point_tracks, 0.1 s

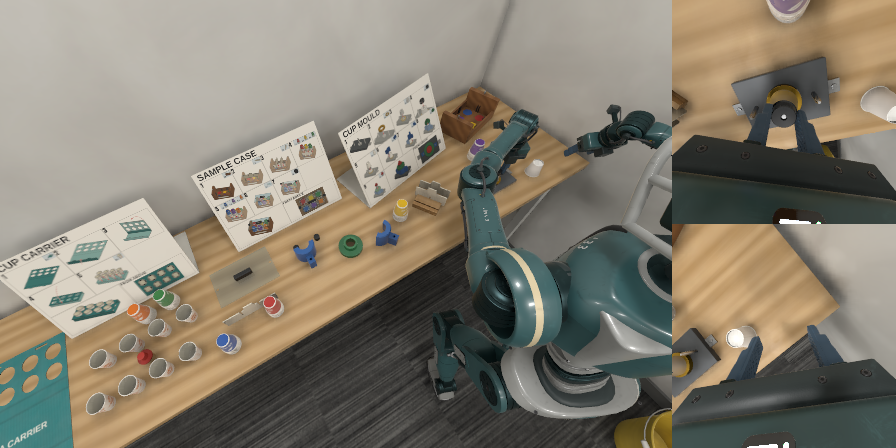R 823 -245 1029, 7 10 99, 99 -8 -6, 63. L 567 -191 1072, 8 52 85, 100 -6 -5, 32. Base. Camera 936, -8 -51 -85
0: (607.3, 137.1, 0.910)
1: (565.3, 151.8, 1.032)
2: (591.0, 149.5, 1.027)
10: (510.0, 143.6, 0.970)
11: (503.6, 168.2, 1.070)
12: (488.5, 169.3, 1.073)
base: (0.000, 0.000, 0.000)

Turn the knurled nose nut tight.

0: (607.4, 137.2, 0.910)
1: (565.4, 151.8, 1.031)
2: (591.1, 149.5, 1.027)
10: (509.9, 143.8, 0.969)
11: (499.2, 169.9, 1.068)
12: (492.9, 168.2, 1.074)
